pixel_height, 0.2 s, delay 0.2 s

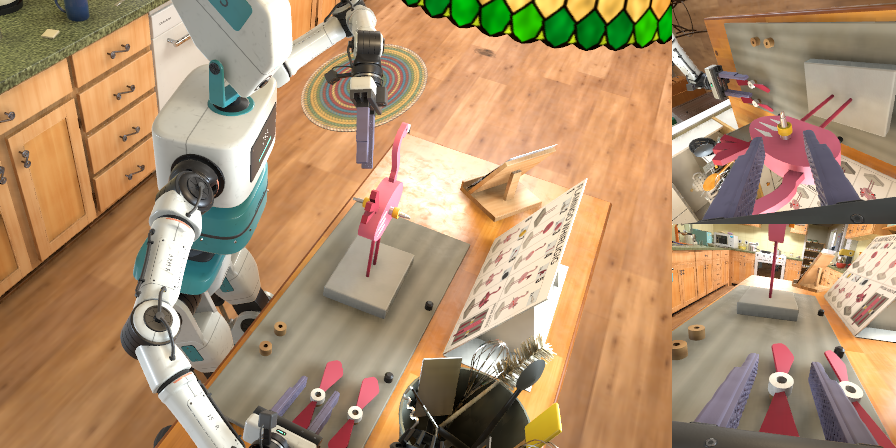R 61 1094 757, 44 24 87, 89 0 -45, 58. L 137 856 1186, 3 67 -74, 29 71 64, 45. Base. Camera 1148, 6 66 75, 100 -9 0

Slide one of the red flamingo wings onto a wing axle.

R316394043500500500460 L364160292 B500500500
